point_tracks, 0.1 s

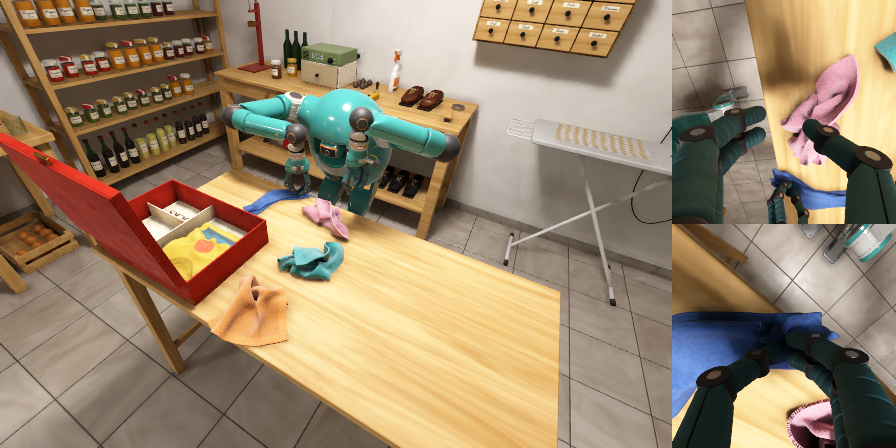R -151 -131 1250, -6 78 63, 97 -10 21, 4, tips 0 -11 145, 12 10 146, -12 10 147. L 62 -124 1070, -5 77 64, -65 46 -61, 35, tips 0 27 145, 12 -25 147, -12 -26 147. Base. Camera 714, 5 -78 -63
0: (296.2, 162.7, 1.175)
1: (293.9, 190.1, 1.247)
2: (299.9, 189.6, 1.253)
3: (0.000, -0.011, 0.145)
4: (0.012, 0.010, 0.146)
5: (-0.012, 0.010, 0.147)
10: (356.6, 154.2, 0.994)
11: (348.2, 189.6, 1.054)
12: (358.1, 183.3, 1.087)
13: (0.000, 0.027, 0.145)
14: (0.012, -0.025, 0.147)
15: (-0.012, -0.026, 0.147)
base: (0.000, 0.000, 0.000)

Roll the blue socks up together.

0: (297.2, 163.0, 1.177)
1: (294.8, 190.4, 1.250)
2: (301.0, 189.9, 1.255)
4: (0.012, 0.010, 0.147)
5: (-0.012, 0.011, 0.147)
10: (356.6, 154.3, 0.994)
11: (348.2, 189.6, 1.054)
12: (358.1, 183.3, 1.087)
